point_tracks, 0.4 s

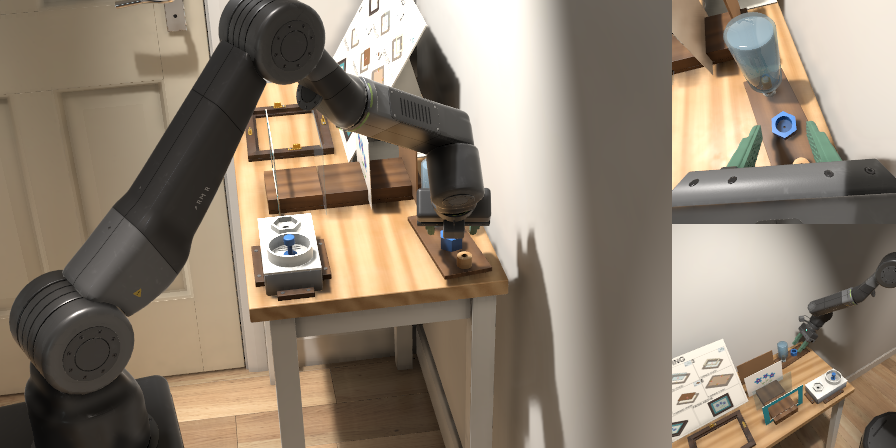R 186 4 1798, 8 31 95, 100 -1 -8, 56. Base. Camera 989, -5 -86 -51
0: (452.8, 201.0, 1.684)
1: (427.4, 225.9, 1.801)
2: (475.0, 225.6, 1.795)
base: (0.000, 0.000, 0.000)

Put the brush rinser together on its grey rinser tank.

0: (451.7, 205.4, 1.709)
1: (427.1, 230.0, 1.826)
2: (474.0, 229.4, 1.819)
